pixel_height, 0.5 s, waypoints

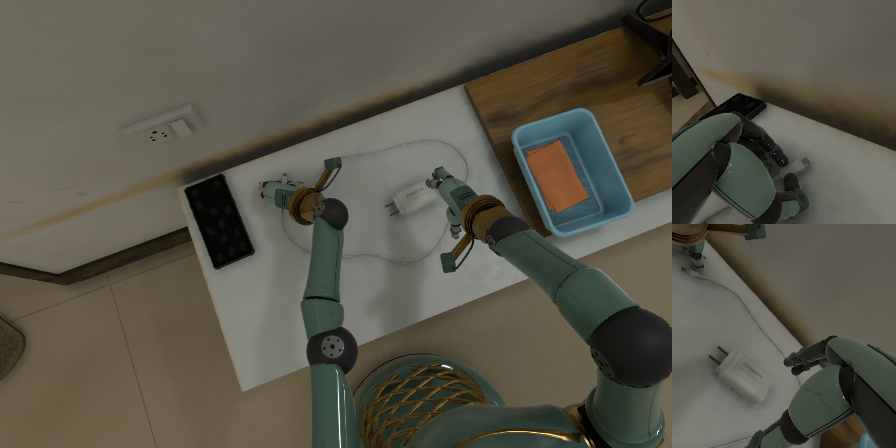R 175 819 210, 0 100 0, -36 0 93, 81, tips 13 -10 103, 18 89 104, 3 90 105. L -109 919 282, 2 88 47, 100 1 -5, 3, tips 15 -27 90, 15 -49 91, 5 -37 63. Camera 917, -1 98 22, 100 1 0

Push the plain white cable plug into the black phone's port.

R443206098500500500500 L283184000500500500497t501490496i502510495m500500497
